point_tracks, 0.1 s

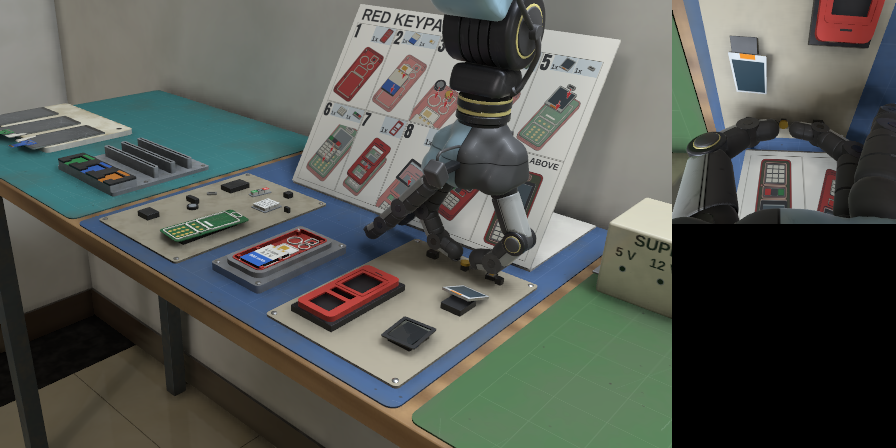R 158 44 842, -3 91 42, -73 -30 61, 12, tips 0 -18 158, 30 122 159, 0 17 160, -30 122 159. Camera 398, 3 -91 -41
0: (475.8, 166.4, 0.792)
1: (475.8, 263.7, 0.832)
2: (453.8, 255.1, 0.852)
3: (0.000, -0.018, 0.158)
4: (0.030, 0.122, 0.159)
5: (0.000, 0.017, 0.160)
6: (-0.030, 0.122, 0.159)

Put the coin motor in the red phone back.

0: (475.9, 166.3, 0.791)
1: (475.4, 263.5, 0.832)
2: (454.2, 255.2, 0.851)
3: (0.000, -0.016, 0.158)
4: (0.030, 0.126, 0.156)
5: (0.000, 0.015, 0.160)
6: (-0.030, 0.125, 0.156)
